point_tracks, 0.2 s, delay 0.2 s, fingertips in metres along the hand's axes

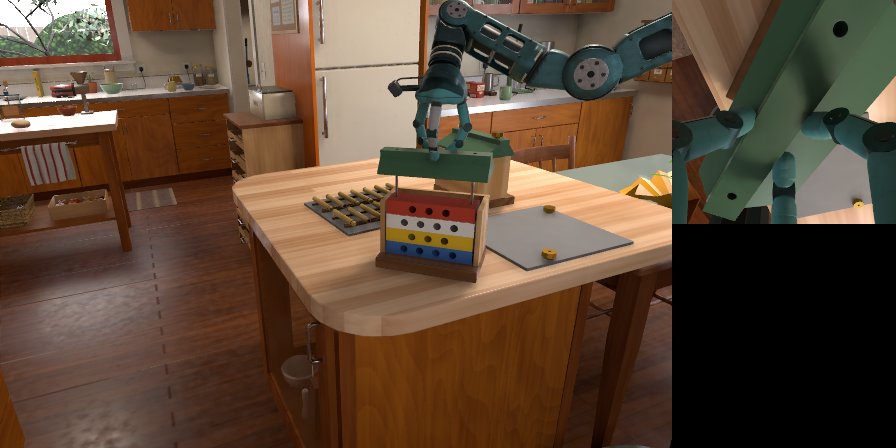R 202 -148 950, 2 92 39, 40 -37 84, 35, tips 0 -32 153, 20 11 150, -19 11 151. Base. Camera 1377, -3 -93 -37
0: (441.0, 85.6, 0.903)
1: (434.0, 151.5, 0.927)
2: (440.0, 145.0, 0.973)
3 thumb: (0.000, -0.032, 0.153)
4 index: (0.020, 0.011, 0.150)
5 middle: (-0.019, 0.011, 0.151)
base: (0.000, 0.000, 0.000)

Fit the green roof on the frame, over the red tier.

0: (440.5, 103.6, 0.916)
1: (434.4, 167.1, 0.946)
2: (438.7, 161.9, 0.979)
3 thumb: (0.000, -0.014, 0.146)
4 index: (0.018, 0.001, 0.148)
5 middle: (-0.016, 0.000, 0.148)
